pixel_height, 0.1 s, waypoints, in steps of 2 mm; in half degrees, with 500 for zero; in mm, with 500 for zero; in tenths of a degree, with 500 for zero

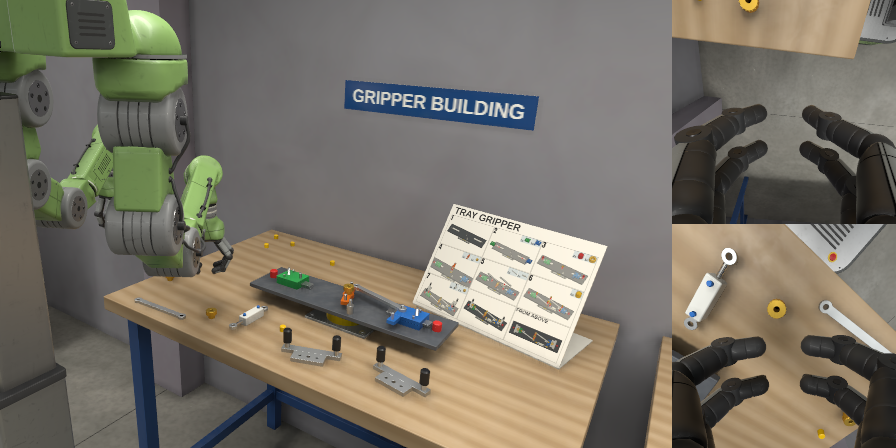R -305 565 1265, 0 100 0, -99 0 -12, 26, tips 19 -21 130, 18 21 131, -18 21 130, -18 -21 130. L -603 525 1475, 0 100 0, -47 0 -88, 30, tips 19 23 146, 18 -23 146, -18 -23 146, -18 23 147. Base. Camera 1534, 1 32 95, 100 -4 0

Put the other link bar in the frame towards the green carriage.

R172274478500438501501t500500500i500500499m500499500r500501500 L118224505500500500501t500500500i500500500m500500500r500499500 B500500500
